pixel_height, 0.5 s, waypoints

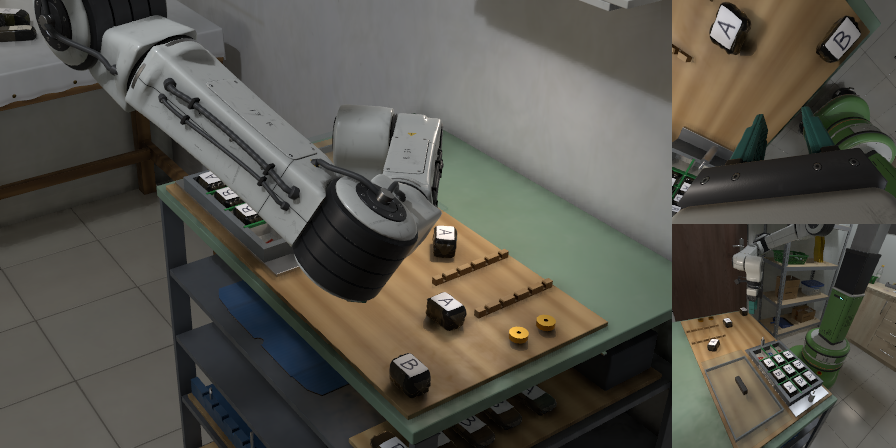R 39 766 1115, 0 100 0, -14 0 -99, 49. Base. Camera 871, 0 52 86, 100 -1 0

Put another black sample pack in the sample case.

R394313101500568500500
